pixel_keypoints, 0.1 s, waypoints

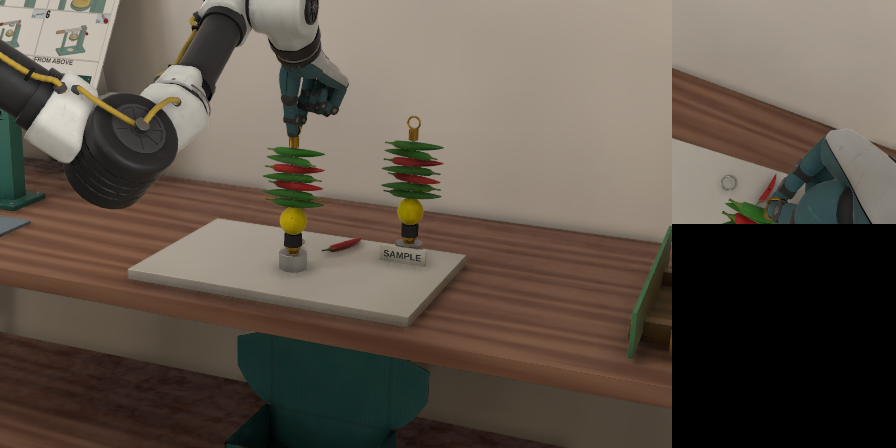R -56 -133 1536, -20 87 46, 55 -29 79, 0, tips 15 44 124, 17 53 125, 6 44 65, -10 42 58, -21 41 53. Base. Camera 1380, 2 -95 -30

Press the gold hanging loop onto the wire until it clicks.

R475245503452369501463364503t500506498i501493498m500500500r500500501l500500500 B500500500
